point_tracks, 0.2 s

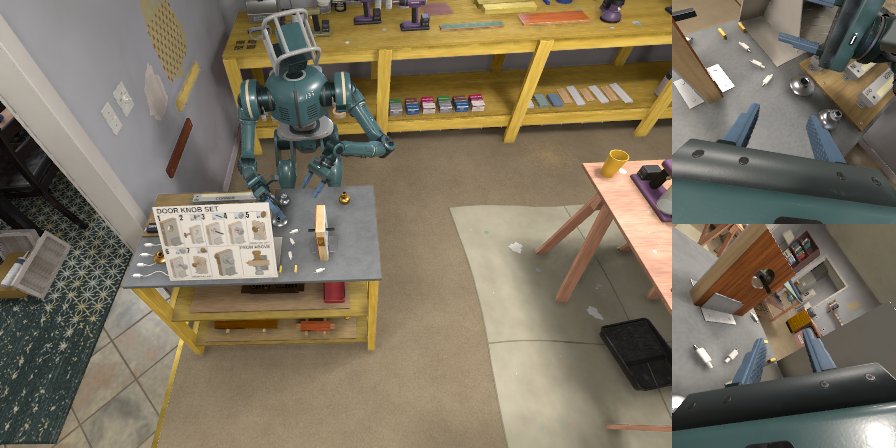R -228 -40 1482, 58 67 -47, -32 -34 -88, 50. L -111 -142 1569, -51 83 23, -68 -55 49, 64. Base. Camera 1258, -6 -62 -78
0: (263.0, 193.9, 1.538)
1: (281.6, 216.1, 1.513)
2: (273.7, 209.7, 1.451)
10: (323.0, 164.7, 1.542)
11: (302.2, 184.3, 1.590)
12: (315.0, 194.5, 1.549)
base: (0.000, 0.000, 0.000)

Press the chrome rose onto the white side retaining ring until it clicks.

0: (257.5, 189.7, 1.543)
1: (275.4, 212.5, 1.520)
2: (265.5, 207.8, 1.459)
10: (313.0, 170.5, 1.536)
11: (292.0, 188.1, 1.590)
12: (302.9, 199.6, 1.547)
